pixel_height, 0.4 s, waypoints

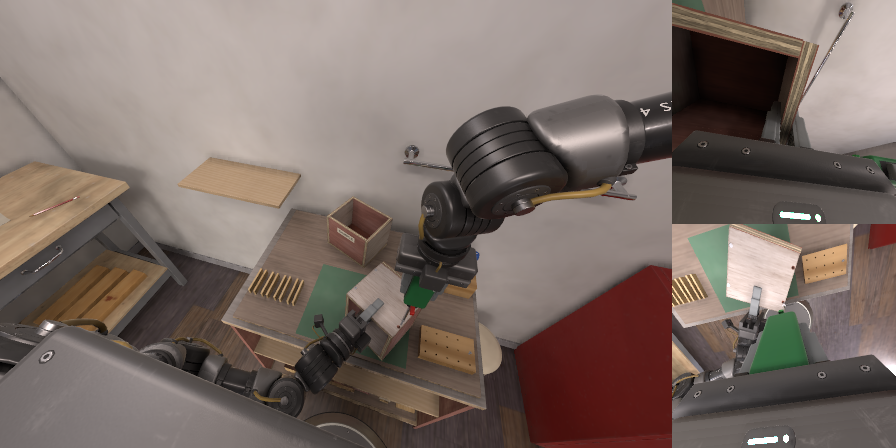R 155 417 228, 0 100 1, 96 0 -29, 42. L 109 609 286, 73 0 69, 0 -100 0, 11. Base. Camera 805, 0 73 69, 100 0 0

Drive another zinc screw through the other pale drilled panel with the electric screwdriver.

R417288388500500500490 L377305194501501500489 B500500500
